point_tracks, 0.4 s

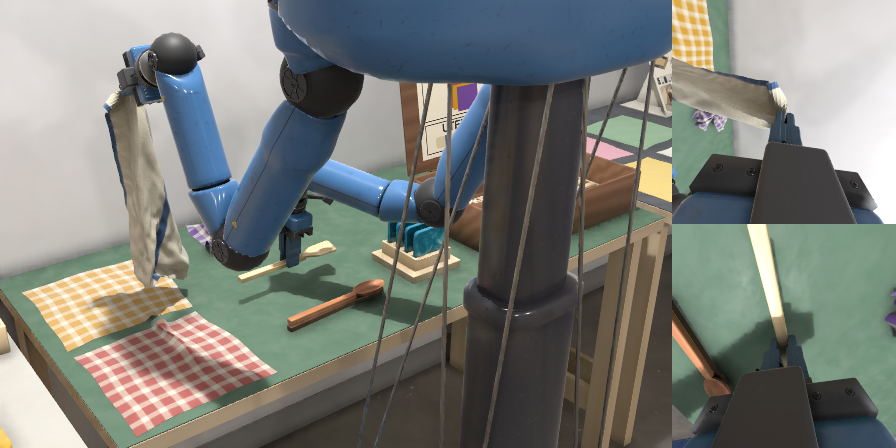R -100 75 1773, -5 88 47, -63 -40 67, 13. L -380 -250 1511, -53 9 84, -26 -96 -6, 2. Base. Camera 1678, -1 -91 -42
0: (289.6, 208.3, 1.716)
1: (293.1, 260.9, 1.762)
2: (284.1, 254.5, 1.784)
10: (150.3, 71.1, 1.410)
11: (126.6, 81.4, 1.511)
12: (130.0, 92.9, 1.512)
base: (0.000, 0.000, 0.000)

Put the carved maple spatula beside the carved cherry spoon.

0: (310.2, 213.8, 1.675)
1: (313.9, 267.9, 1.719)
2: (305.7, 262.5, 1.738)
10: (150.5, 71.1, 1.410)
11: (126.6, 81.0, 1.511)
12: (130.1, 93.2, 1.512)
